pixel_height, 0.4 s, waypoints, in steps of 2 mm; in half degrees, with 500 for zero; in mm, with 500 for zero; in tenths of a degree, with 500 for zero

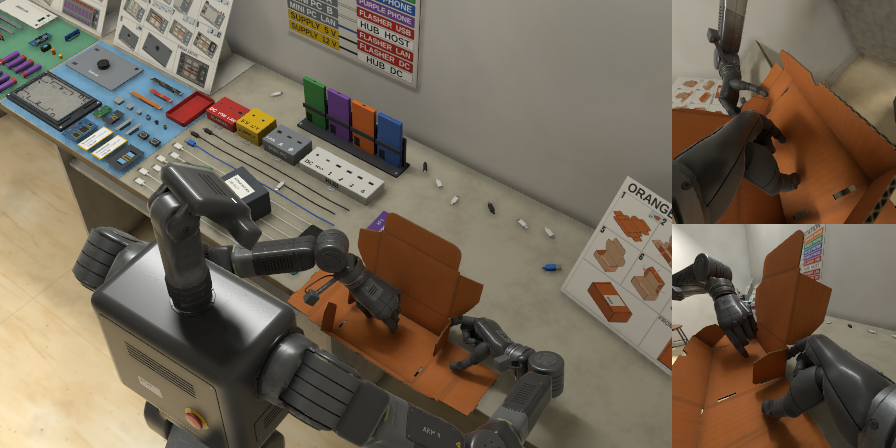R 199 1489 1033, -72 67 20, -8 -36 93, 50, tips 20 3 125, 15 92 125, 6 44 74, -10 40 66, -21 39 60. L 50 1502 1103, 16 97 18, -77 1 64, 35, tips 13 -10 124, 14 -75 125, 6 -44 73, -10 -40 65, -22 -39 58. Base. Camera 2299, -2 73 68, 100 3 0

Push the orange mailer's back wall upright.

R449347398500497500501t491498499i505499501m500500500r500500500l500500500 L379326390498501500485t501494500i501498501m500500500r500500500l500500500 B500500500
